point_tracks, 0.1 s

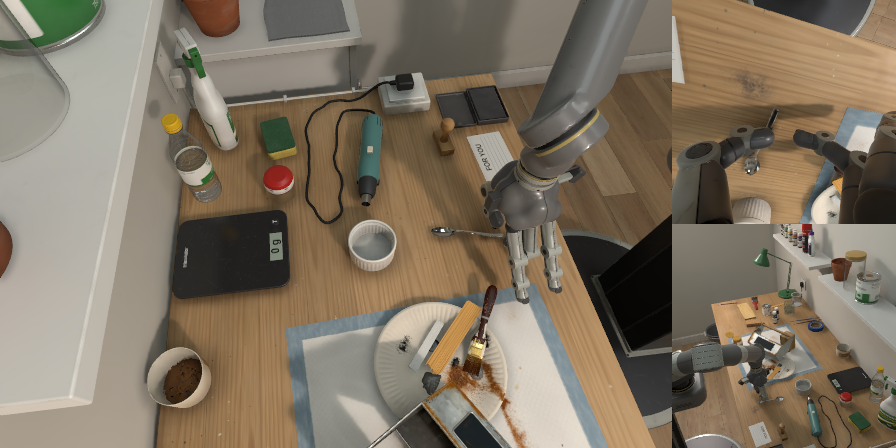R 307 19 791, 5 52 85, 29 81 -51, 22, tips 0 -24 158, 30 123 159, 0 21 160, -30 123 159. Camera 742, -5 -51 -86
0: (521.4, 196.2, 0.688)
1: (495.3, 224.1, 0.801)
2: (506.3, 242.5, 0.780)
3: (0.000, -0.024, 0.158)
4: (0.030, 0.123, 0.159)
5: (0.000, 0.021, 0.160)
6: (-0.030, 0.123, 0.159)

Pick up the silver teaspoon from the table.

0: (519.5, 191.1, 0.698)
1: (494.6, 219.0, 0.812)
2: (504.1, 237.7, 0.790)
4: (0.030, 0.125, 0.156)
5: (0.000, 0.022, 0.159)
6: (-0.030, 0.125, 0.156)
